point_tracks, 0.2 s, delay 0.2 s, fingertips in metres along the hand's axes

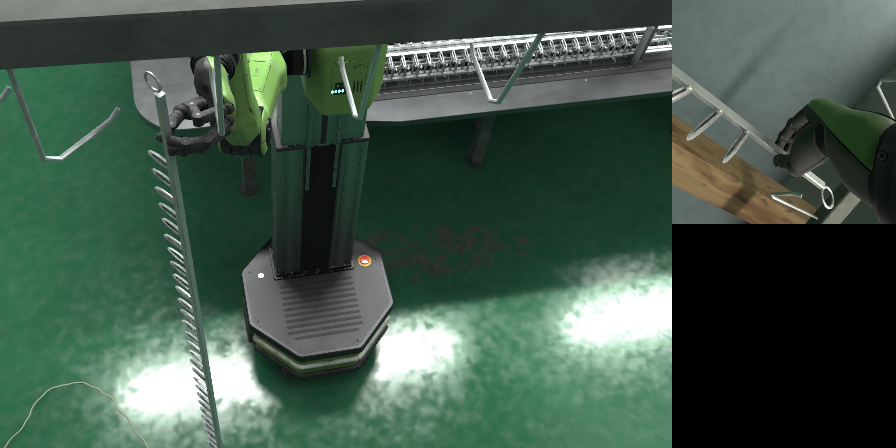R -225 -116 1152, -65 52 -56, 75 58 -33, 6, tips 16 37 124, 24 58 125, 7 57 125, -10 42 56. Camera 2783, 6 -55 -83
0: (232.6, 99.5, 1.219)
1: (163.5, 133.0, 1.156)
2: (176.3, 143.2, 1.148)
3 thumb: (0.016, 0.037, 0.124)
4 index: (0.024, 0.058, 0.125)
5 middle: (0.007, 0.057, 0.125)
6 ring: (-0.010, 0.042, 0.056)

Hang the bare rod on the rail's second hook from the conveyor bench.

0: (266.5, 68.1, 1.256)
1: (207.3, 103.8, 1.189)
2: (218.1, 110.7, 1.183)
3 thumb: (0.017, 0.057, 0.116)
4 index: (0.022, 0.046, 0.121)
5 middle: (0.006, 0.047, 0.121)
